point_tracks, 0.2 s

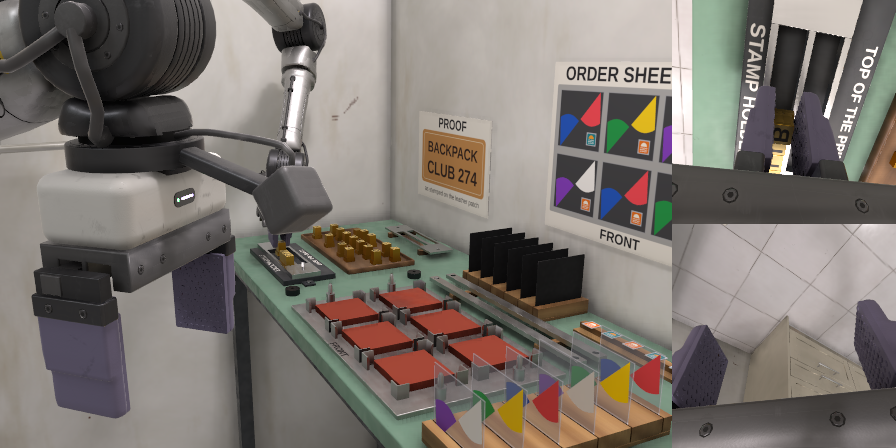R -103 68 367, 1 97 25, -35 24 -91, 94. L -124 30 1412, -12 83 54, 92 -11 37, 16. Base. Camera 1326, -2 -97 -25
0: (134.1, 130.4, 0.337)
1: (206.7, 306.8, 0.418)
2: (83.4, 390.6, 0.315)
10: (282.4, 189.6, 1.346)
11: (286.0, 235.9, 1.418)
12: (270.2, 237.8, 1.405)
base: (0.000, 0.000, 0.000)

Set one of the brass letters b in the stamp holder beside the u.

0: (134.2, 130.5, 0.337)
1: (206.9, 306.9, 0.418)
2: (83.6, 390.8, 0.315)
10: (282.9, 190.7, 1.346)
11: (283.0, 237.3, 1.415)
12: (274.2, 238.4, 1.407)
